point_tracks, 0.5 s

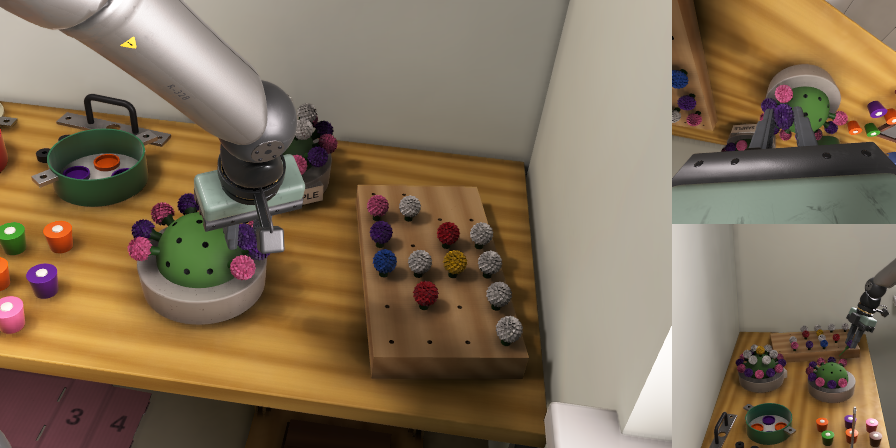R -108 12 902, -15 49 86, -93 24 -29, 24. Camera 736, 4 -78 -62
0: (249.5, 179.3, 0.799)
1: (261.8, 229.0, 0.909)
2: (226.6, 237.8, 0.896)

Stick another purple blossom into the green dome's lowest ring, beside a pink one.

0: (234.9, 266.2, 0.797)
1: (235.0, 283.6, 0.915)
2: (201.4, 286.4, 0.902)
